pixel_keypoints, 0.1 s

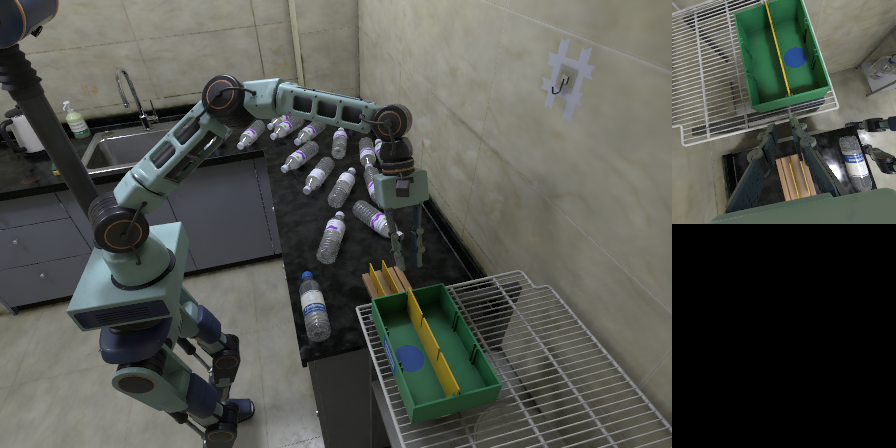R 152 71 827, 16 95 27, -97 20 -14, 24. Base. Camera 941, -6 -76 -65

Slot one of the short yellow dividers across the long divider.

R563472562578546560559552561
